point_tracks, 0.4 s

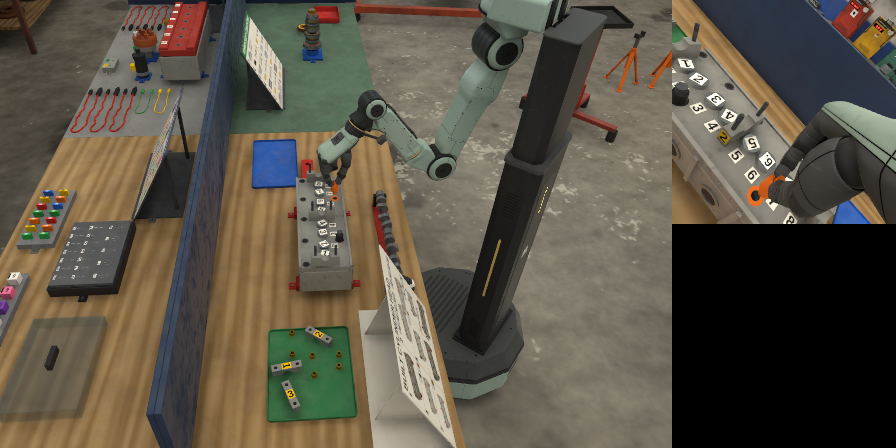R -5 -135 1713, -2 74 67, -93 24 -29, 0, tips 20 45 148, 22 69 150, 8 54 76, -13 52 67. Base. Camera 1247, 2 -74 -67
0: (334.1, 147.5, 1.633)
1: (336.4, 178.9, 1.716)
2: (330.4, 180.3, 1.711)
3: (0.020, 0.045, 0.148)
4: (0.022, 0.069, 0.150)
5: (0.008, 0.054, 0.076)
6: (-0.013, 0.052, 0.067)
base: (0.000, 0.000, 0.000)

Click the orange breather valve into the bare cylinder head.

0: (333.9, 150.5, 1.640)
1: (336.2, 181.6, 1.724)
2: (330.3, 183.0, 1.718)
3: (0.022, 0.050, 0.147)
4: (0.023, 0.063, 0.148)
5: (0.008, 0.053, 0.077)
